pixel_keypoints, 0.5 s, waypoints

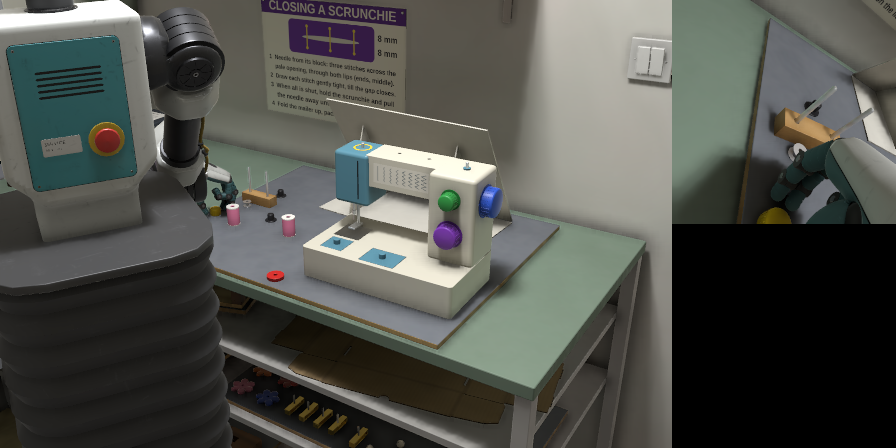R -291 -40 1853, 3 91 42, 82 -26 51, 36, tips 15 21 125, 24 72 125, 6 73 125, -10 40 66, -21 39 60. Base. Camera 1570, -2 -91 -42

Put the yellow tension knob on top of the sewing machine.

R374404500371477502387470498t500507499i500493500m500491500r501500500l500500500 B500500500
